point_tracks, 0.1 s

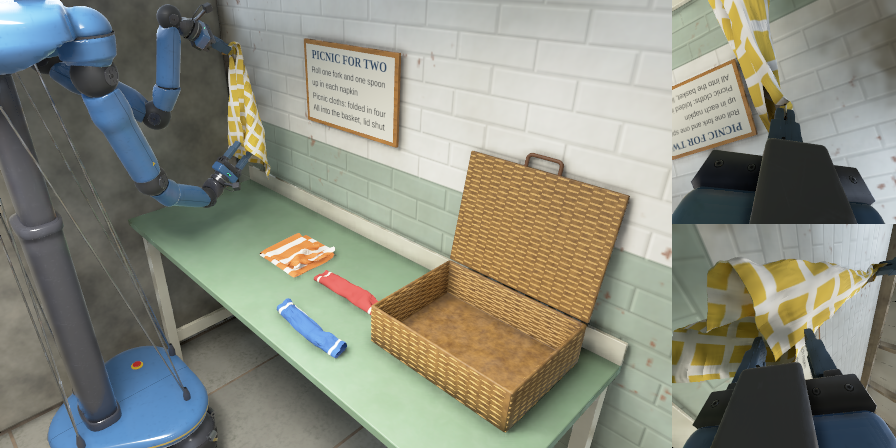R -348 -276 1940, 56 -81 17, -48 -49 -73, 56. L -380 -606 1802, 64 19 74, -38 -77 52, 3. Base. Camera 1772, -3 -88 -47
0: (222.2, 174.4, 1.920)
1: (247.7, 154.7, 1.968)
2: (235.2, 142.6, 1.912)
10: (195.9, 31.6, 1.713)
11: (224.2, 45.7, 1.808)
12: (225.9, 49.5, 1.797)
base: (0.000, 0.000, 0.000)

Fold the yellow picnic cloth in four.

0: (222.1, 174.4, 1.920)
1: (247.2, 154.3, 1.966)
2: (235.6, 143.0, 1.914)
10: (195.8, 31.6, 1.713)
11: (224.1, 45.5, 1.808)
12: (225.9, 49.6, 1.796)
